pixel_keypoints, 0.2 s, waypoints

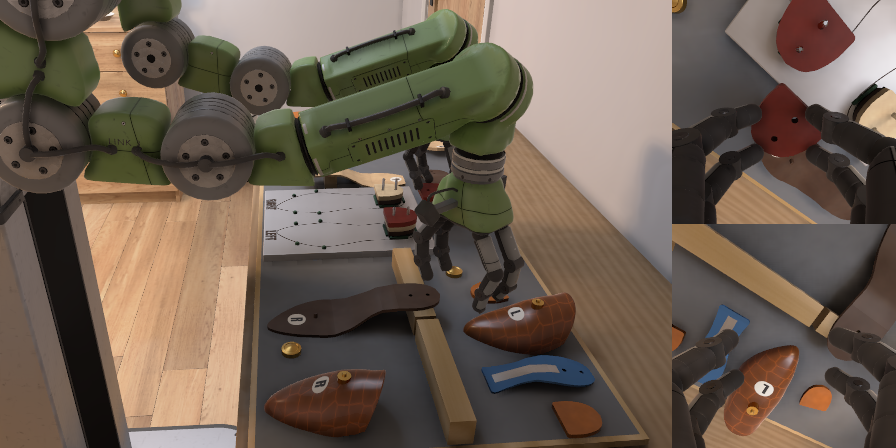R 161 72 791, -1 88 48, -63 -38 67, 69, tips 19 -43 147, 18 43 147, -18 43 147, -18 -43 146. L 179 -73 1109, 0 88 48, -74 -32 59, 33, tips 19 23 146, 18 -25 146, -18 -25 146, -18 27 147. Base. Camera 565, 1 -88 -48

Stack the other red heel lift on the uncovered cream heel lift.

R635457501651605502600562499t500500500m500500500r500500500 L577322534565412528582420537t499494498i500512497m500510497r500487496 B500500500
